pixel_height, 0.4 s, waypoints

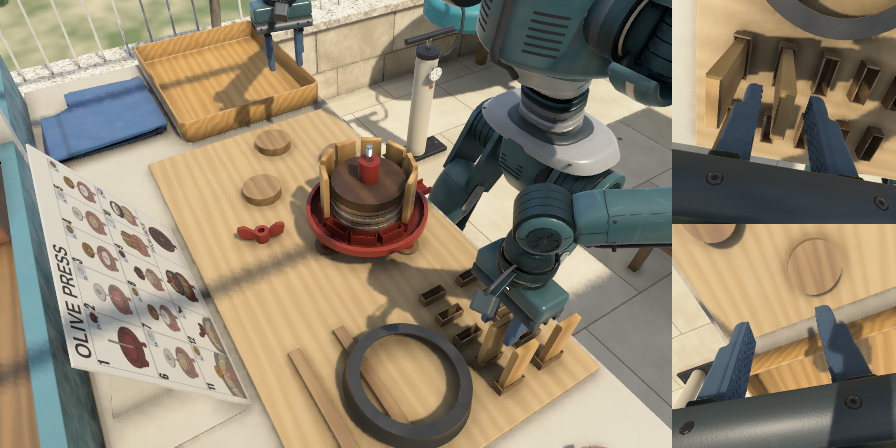R -109 472 929, 0 100 0, -94 0 -35, 47. L 222 583 370, 1 100 0, -49 1 87, 33. Base. Camera 694, -1 71 70, 100 1 0

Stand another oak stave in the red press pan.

R284060221 L499324111500500500467 B500500500
